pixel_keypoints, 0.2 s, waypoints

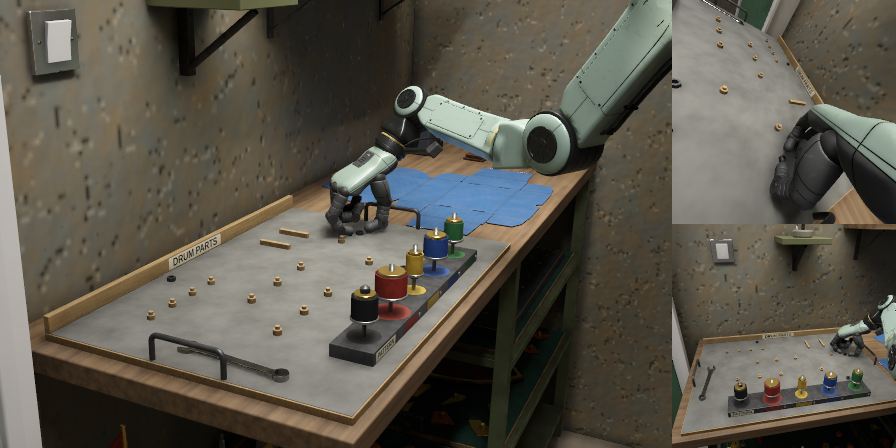R 42 20 1558, -1 95 30, -93 10 -35, 10, tips 22 36 129, 24 77 130, 8 52 90, -13 48 80. Base. Camera 514, 1 -95 -31

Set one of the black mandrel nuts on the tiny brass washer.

R522424500529513501512516500t500500500i500500500m500500500r500499500 B500500500
